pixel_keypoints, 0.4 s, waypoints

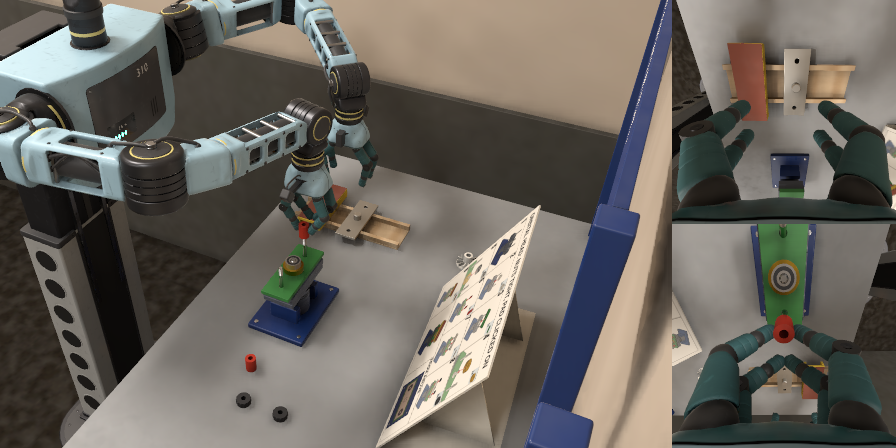R -51 -6 1360, -1 78 63, -90 -28 34, 13, tips 19 -15 131, 19 15 131, -19 7 128, -19 -6 128. L 26 -115 1544, -1 78 63, 90 28 -33, 70, tips 19 43 131, 19 -43 131, -19 -43 131, -19 43 131. Base. Camera 1035, 1 -78 -63

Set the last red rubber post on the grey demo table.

R466424443472506448462502445t500508497i500488495m500497499r500504498 L512350500530429499491412501i500499500m500500500r500500500 B500500500
